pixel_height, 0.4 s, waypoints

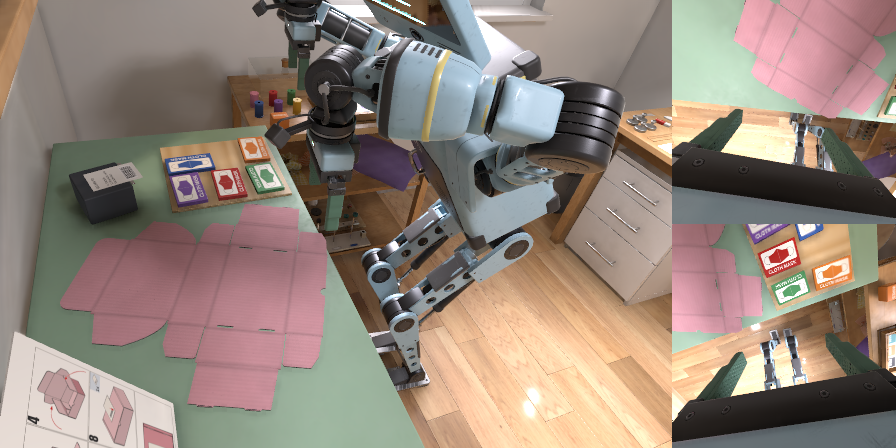R -44 430 1018, 0 100 0, -24 0 97, 110. L 27 460 595, 0 100 0, -24 0 97, 110. Base. Camera 760, 7 65 76, 99 -10 0

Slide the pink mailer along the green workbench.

R296072330500500500500 L322199300500500500500 B489552520
